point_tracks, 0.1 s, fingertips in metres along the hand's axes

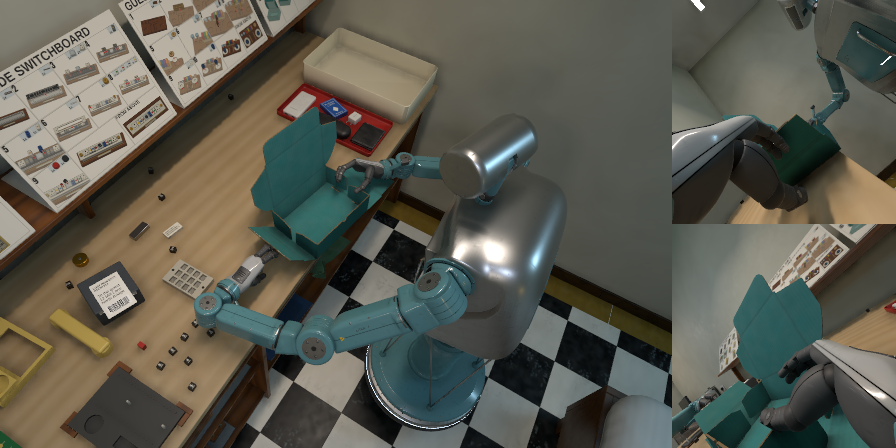R 40 -127 1486, -54 70 -47, -82 -57 8, 50, tips 16 14 125, 21 79 126, 5 80 125. L -190 115 1309, 33 -6 94, -44 87 21, 55, tips 15 -12 124, 21 -82 125, 4 -81 125. Base. Camera 2017, 8 -58 -81
0: (367.0, 158.8, 1.542)
1: (356.9, 189.3, 1.483)
2: (338.7, 176.7, 1.489)
3 thumb: (0.016, 0.014, 0.125)
4 index: (0.021, 0.079, 0.126)
5 middle: (0.005, 0.080, 0.125)
10: (245.0, 271.3, 1.196)
11: (261.4, 275.9, 1.317)
12: (272.3, 252.9, 1.301)
13 thumb: (0.015, -0.012, 0.124)
14 index: (0.021, -0.082, 0.125)
15 middle: (0.004, -0.081, 0.125)
base: (0.000, 0.000, 0.000)

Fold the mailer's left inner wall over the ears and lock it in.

0: (366.3, 160.9, 1.551)
1: (356.3, 191.6, 1.493)
2: (337.9, 178.4, 1.497)
3 thumb: (-0.007, 0.012, 0.121)
5 middle: (0.004, 0.080, 0.125)
10: (248.0, 265.7, 1.204)
11: (263.9, 271.8, 1.325)
12: (275.9, 247.5, 1.308)
13 thumb: (0.016, -0.010, 0.124)
14 index: (0.021, -0.084, 0.125)
15 middle: (0.004, -0.085, 0.125)
